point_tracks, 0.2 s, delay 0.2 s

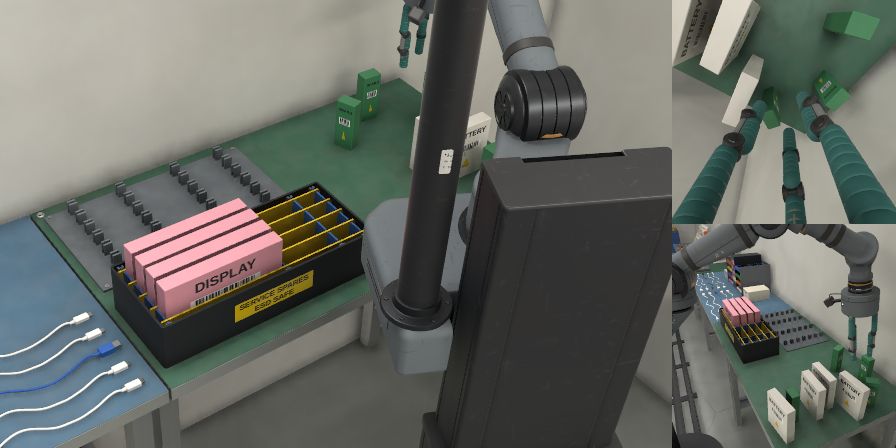R 158 -319 1984, -7 66 75, -91 26 -31, 46. Base. Camera 1187, 6 -77 -64
0: (425.8, 4.8, 1.894)
1: (432.7, 52.7, 1.994)
2: (402.2, 59.8, 1.973)
base: (0.000, 0.000, 0.000)

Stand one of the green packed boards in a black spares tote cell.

0: (440.1, 8.8, 1.959)
1: (445.4, 52.2, 2.063)
2: (418.1, 62.1, 2.039)
